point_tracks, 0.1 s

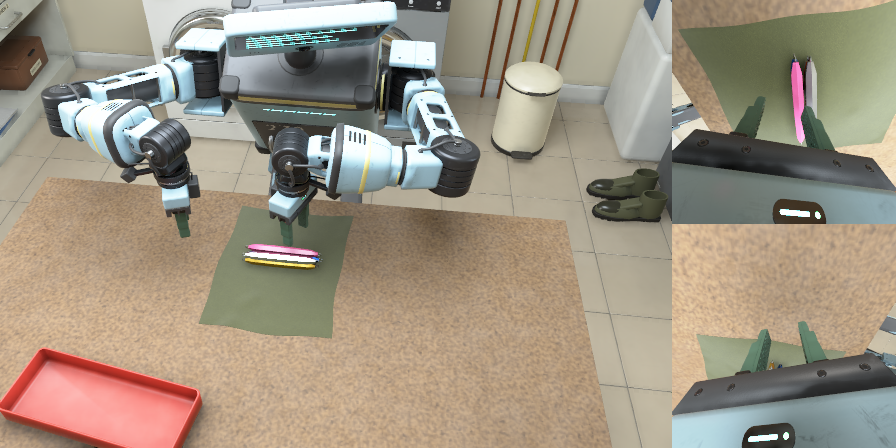R -316 -1 1287, -1 71 70, -22 -69 69, 40. L -85 14 1301, -1 71 71, -48 62 -63, 51. Base. Camera 995, 1 -71 -70
0: (172.8, 178.4, 1.203)
1: (183.7, 232.4, 1.266)
2: (182.2, 212.7, 1.308)
10: (292.4, 186.8, 1.217)
11: (285.7, 240.4, 1.279)
12: (303.4, 219.2, 1.323)
base: (0.000, 0.000, 0.000)

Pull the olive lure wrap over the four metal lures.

0: (194.7, 168.6, 1.232)
1: (209.1, 220.3, 1.299)
2: (197.7, 203.8, 1.335)
10: (305.0, 177.8, 1.236)
11: (294.1, 228.7, 1.303)
12: (319.5, 212.8, 1.337)
